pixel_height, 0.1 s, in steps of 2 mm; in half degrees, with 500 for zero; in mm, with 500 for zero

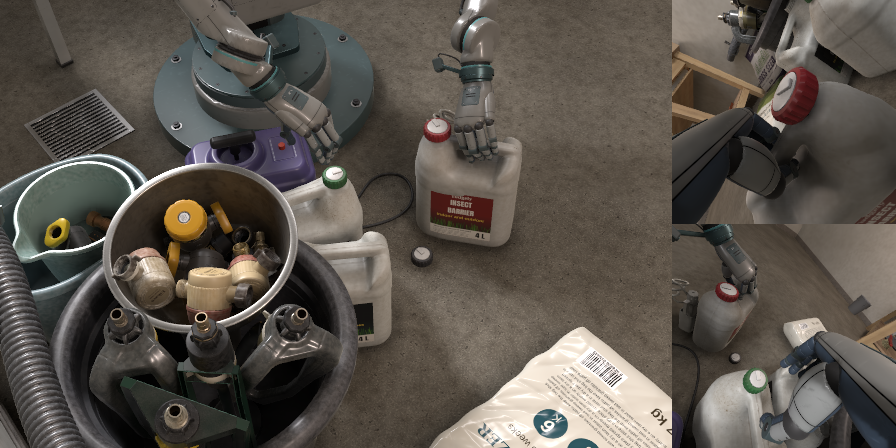R -101 1064 1065, 0 100 0, 92 0 -38, 63, tips 15 8 122, 21 87 123, 4 87 123, -13 87 119, -28 88 105. L 209 1189 1148, 28 92 -27, 38 15 91, 1, tips 22 -41 119, 25 -60 122, 5 -55 122, -13 -60 119, -28 -63 107. Camera 1410, -4 77 64, 100 5 0

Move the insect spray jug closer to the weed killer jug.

R310142174500500500500t500501500i500500500r500500500l500499500 L476148116500500500499t501467479i496519493m500512494r501506498l500500500
